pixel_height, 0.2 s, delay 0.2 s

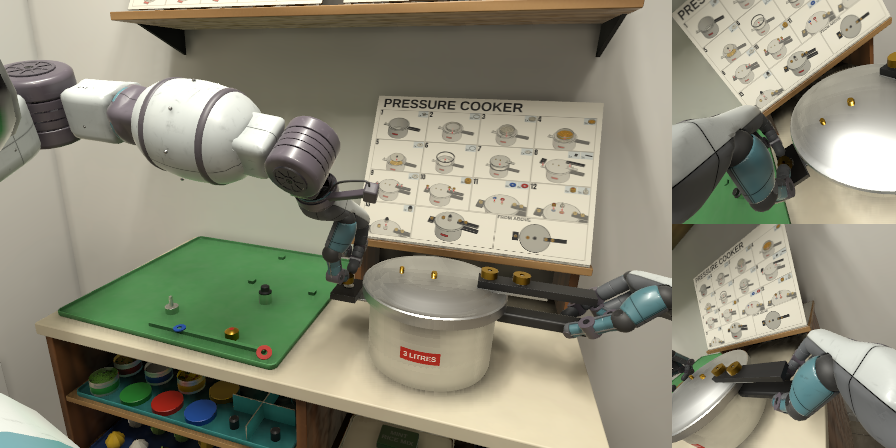R 359 346 589, -78 57 27, 33 0 95, 11, tips 23 36 153, 23 79 154, 9 55 78. L 21 333 706, -1 100 0, -39 0 -92, 7, tips 24 -38 134, 27 -75 135, 9 -55 79. Base. Camera 455, 0 32 95, 100 -1 0

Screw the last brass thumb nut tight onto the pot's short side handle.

R575320109500500500489t502530490i505471489m500500500 L346275121500500500493t502485493i502514493m500500501 B500500500
